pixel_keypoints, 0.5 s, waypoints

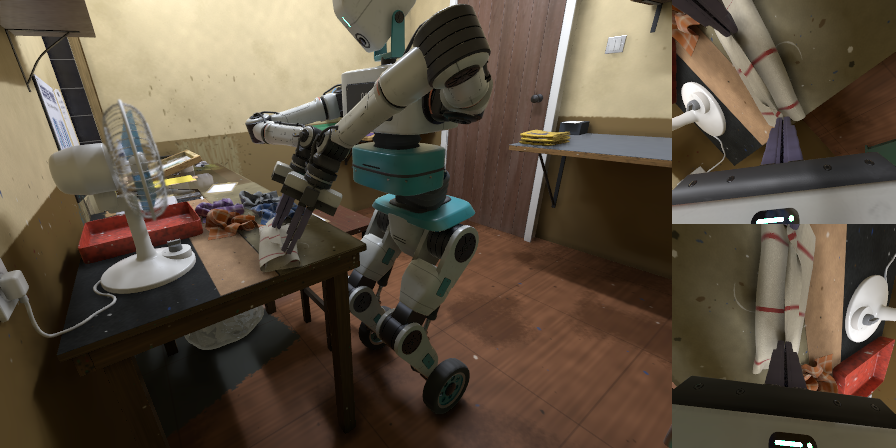R -170 -2 920, -42 87 25, -89 -34 -32, 2. L -112 54 755, -42 87 26, 91 42 6, 2. Base. Camera 1134, -6 -92 -38

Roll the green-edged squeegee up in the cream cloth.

R459443502446501502436495499 L475470506458539502448531503 B500500500
